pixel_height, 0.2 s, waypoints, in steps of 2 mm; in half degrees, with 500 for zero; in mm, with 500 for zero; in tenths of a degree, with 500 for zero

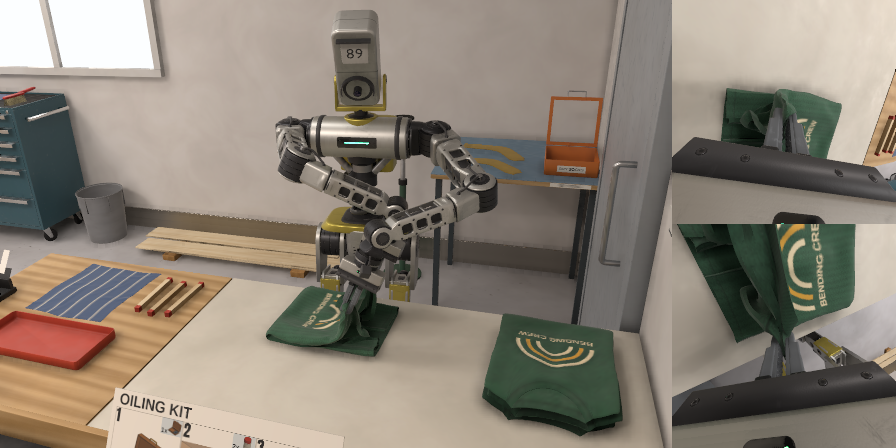R 69 799 1471, -32 94 11, -87 -33 37, 6. L -3 799 1290, -40 91 -13, -87 -33 37, 6. Base. Camera 1729, -2 40 92, 100 4 0

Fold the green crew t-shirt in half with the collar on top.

R373279454500500500498 L349314454500500501499 B500500500
